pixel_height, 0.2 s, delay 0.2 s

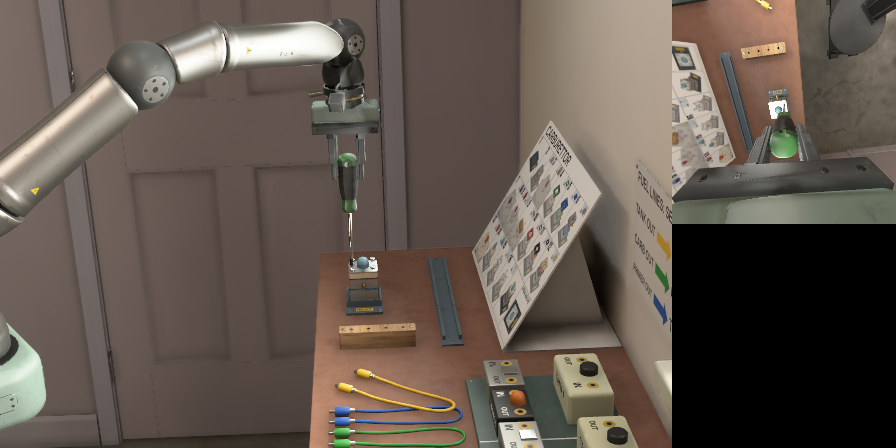R -10 591 1813, 0 100 0, -100 0 5, 32. Base. Camera 845, -2 35 94, 100 5 0

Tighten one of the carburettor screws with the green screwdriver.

R348170255500395500494 B500500500
